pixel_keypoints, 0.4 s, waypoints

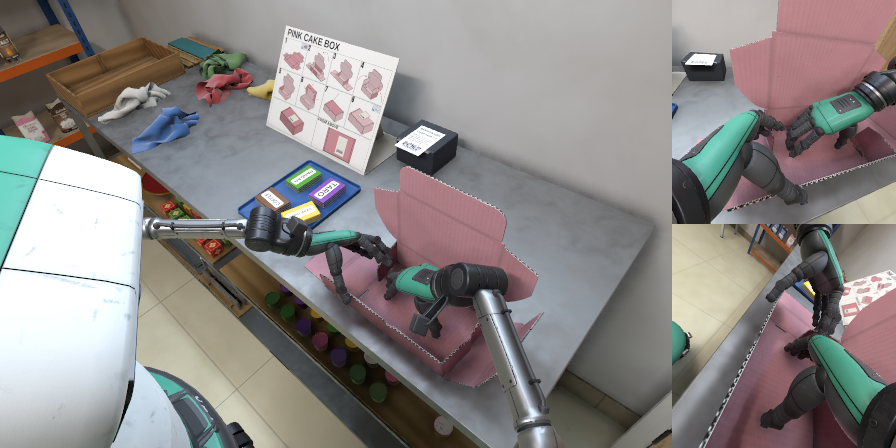R 144 168 797, 9 68 73, -64 -52 56, 96, tips 15 -12 122, 21 105 124, 4 107 125, -13 107 122, -28 104 102. L 60 102 800, 59 80 13, -69 58 -43, 96, tips 15 13 122, 21 -99 126, 9 -111 123, -14 -105 120, -28 -100 104. Base. Camera 1510, -10 -70 -71

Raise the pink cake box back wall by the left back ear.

R577583520595666517554613513t504505501i500500500m497500501r500499500l500500500 L496506509512609507550555507t500502500i500497499m495504501r502504501l500500500 B500500500
